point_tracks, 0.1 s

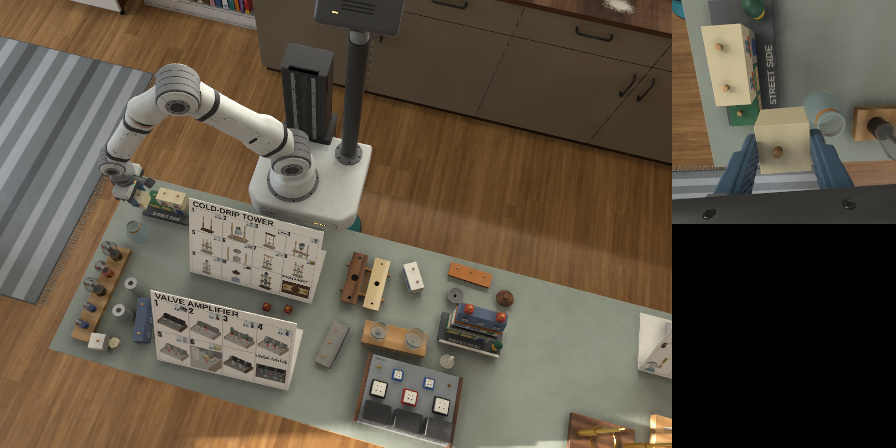R -624 -86 1687, -2 40 92, -22 89 -40, 43. Base. Camera 2474, 3 -40 -92
0: (124.5, 177.4, 1.577)
1: (140.9, 187.0, 1.699)
2: (133.6, 204.4, 1.674)
base: (0.000, 0.000, 0.000)

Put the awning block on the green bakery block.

0: (127.7, 182.8, 1.615)
1: (142.8, 193.1, 1.736)
2: (136.5, 207.4, 1.715)
